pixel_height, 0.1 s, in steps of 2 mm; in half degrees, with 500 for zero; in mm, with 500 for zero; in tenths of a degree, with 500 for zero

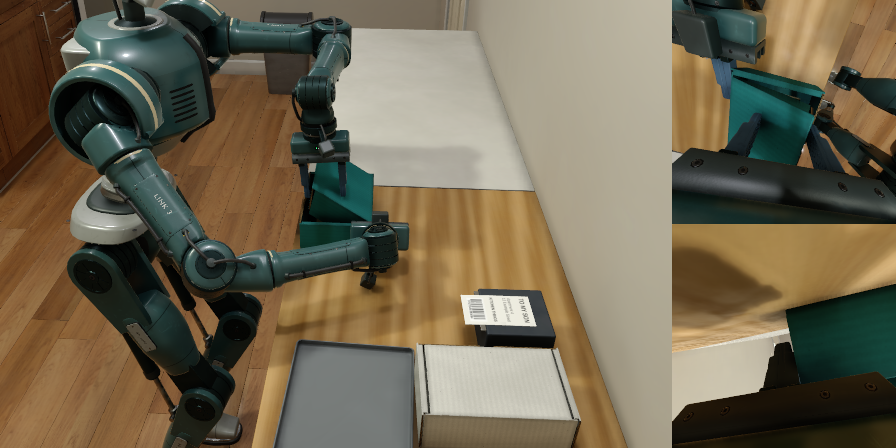R 91 769 1188, 5 37 93, -100 0 6, 0. L -20 689 1198, 8 100 1, -100 8 5, 61. Base. Camera 1673, 0 54 84, 100 0 0

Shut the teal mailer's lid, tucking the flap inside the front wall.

R378225452 L322196483499500485499 B500500500
